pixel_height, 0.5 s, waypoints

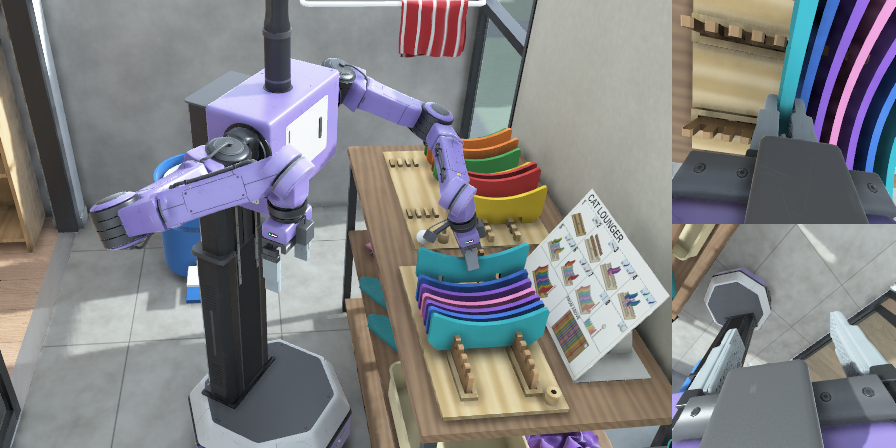R -59 825 994, 0 100 0, -46 0 -89, 94. L 379 1095 1365, 31 95 3, 12 0 -99, 15. Base. Camera 1244, 2 59 81, 100 -4 0

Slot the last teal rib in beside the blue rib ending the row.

R287267419 L469270118501499500491 B500500500
